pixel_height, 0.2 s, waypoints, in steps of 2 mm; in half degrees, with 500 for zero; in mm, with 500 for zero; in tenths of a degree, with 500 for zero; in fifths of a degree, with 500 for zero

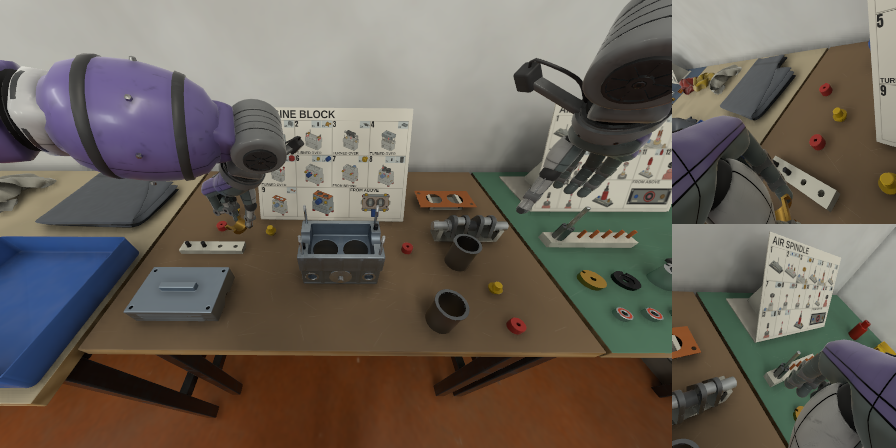R 335 219 286, 0 100 0, 87 0 50, 96, tips 15 -12 123, 21 106 124, 4 106 125, -12 107 122. L -196 320 336, -5 100 -6, 88 2 -48, 10, tips 15 -28 124, 16 -62 125, 7 -44 63, -10 -42 56. Base. Head 0 45. Camera 1264, 0 71 71, 100 0 0

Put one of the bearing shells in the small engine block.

R545194522500500500500t500500500i500500500m500500500r500500500 L257213480498480502490t504464484i506536481m500500500r500500501 B500500500 E500499
